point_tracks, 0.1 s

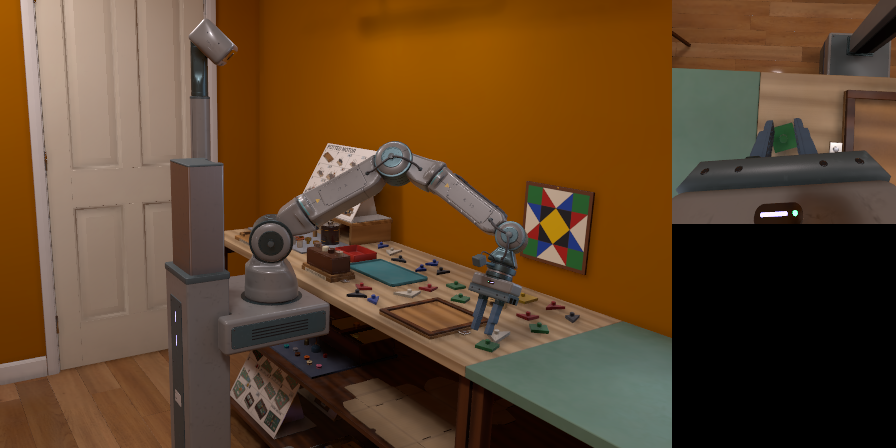R 345 244 1520, -32 95 -5, -65 -18 74, 28. Base. Camera 604, 2 -98 -21
0: (497.2, 278.0, 1.526)
1: (489.8, 329.4, 1.502)
2: (473.2, 323.3, 1.538)
base: (0.000, 0.000, 0.000)

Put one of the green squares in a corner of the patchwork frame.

0: (500.2, 280.5, 1.535)
1: (493.2, 331.7, 1.511)
2: (476.3, 325.5, 1.546)
